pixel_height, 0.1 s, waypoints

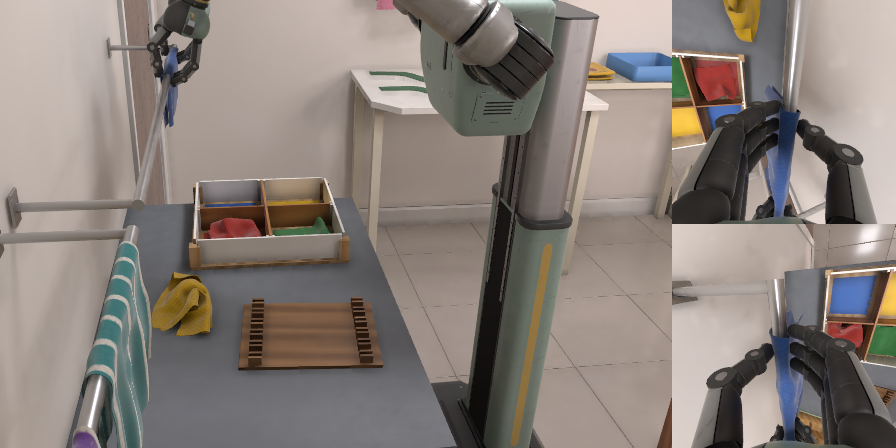R -357 375 1631, -35 93 -6, 92 36 15, 15, tips 0 -20 146, 23 13 148, 0 13 147, -23 13 148. L -327 376 1444, -35 93 -7, -92 -36 -13, 15, tips 0 22 146, 23 -12 148, 0 -11 148, -23 -11 148. Base. Camera 800, 1 44 90, 100 -3 0

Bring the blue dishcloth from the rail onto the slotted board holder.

R173049430499500502486t500511496i500491497m500492498r500491497 L169070429501500501486t500489496i500510496m500510496r500508496 B500500500
